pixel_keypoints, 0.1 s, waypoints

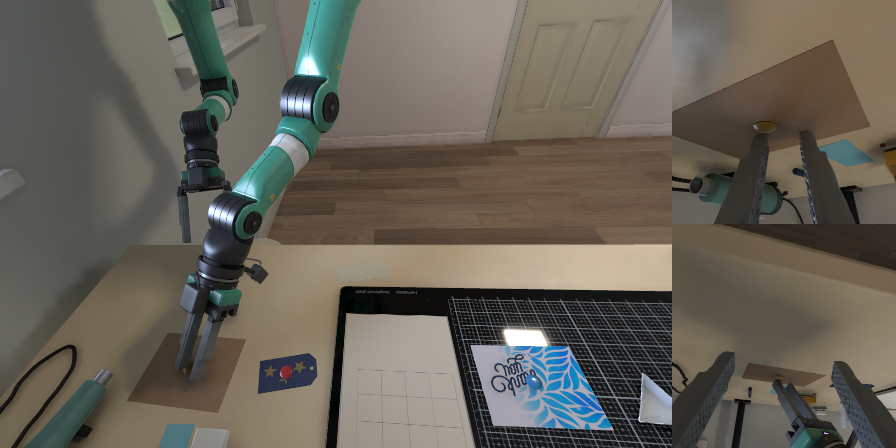R -269 22 648, 13 98 -12, 99 -13 2, 80. L -225 219 475, -31 95 5, 83 30 -47, 25. Base. Camera 473, -8 -76 -64

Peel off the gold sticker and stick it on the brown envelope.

R368432500349519500396510499 L381608506367728505350704506 B500500500
